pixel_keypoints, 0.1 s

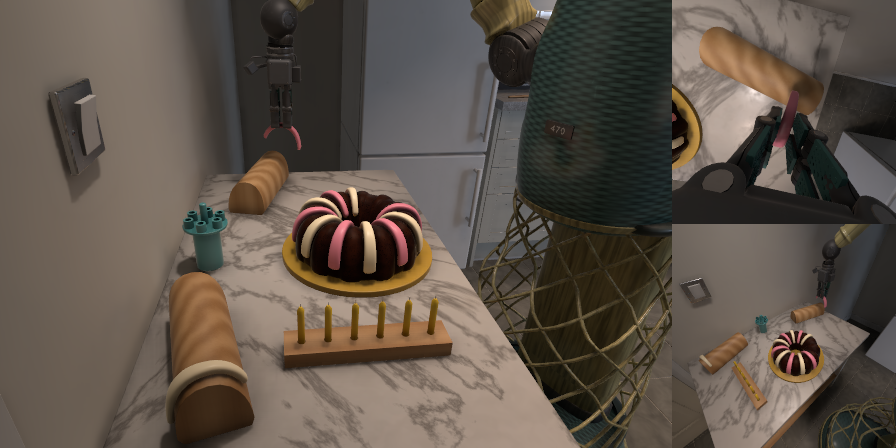R -137 -263 1109, -3 88 47, -3 -47 88, 18. Base. Camera 462, 2 -89 -46

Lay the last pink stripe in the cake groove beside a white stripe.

R458273461459353465458348459 B500500500
